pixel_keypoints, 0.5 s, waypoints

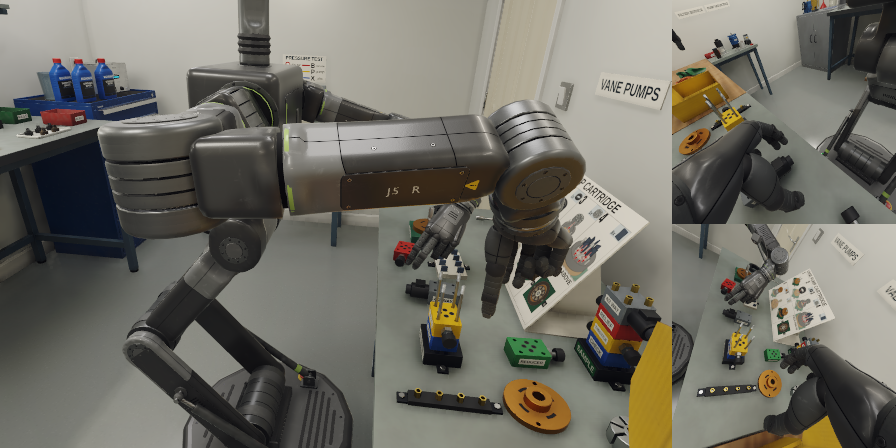R 208 83 504, -4 91 41, 63 -30 72, 72, tips 15 3 125, 24 90 126, 6 91 126, -10 41 66, -21 39 60. L 192 69 922, -37 76 54, 46 -35 82, 72, tips 15 -3 125, 24 -90 126, 6 -90 126, -10 -40 66, -22 -39 59. Base. Camera 530, 4 -91 -41

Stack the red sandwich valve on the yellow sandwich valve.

R685465501650621504673577498t500500500i500501500m500500500l500500500 L592478545588527537560537583t500500500i500500500m500499500r500500500l500500500 B500500500
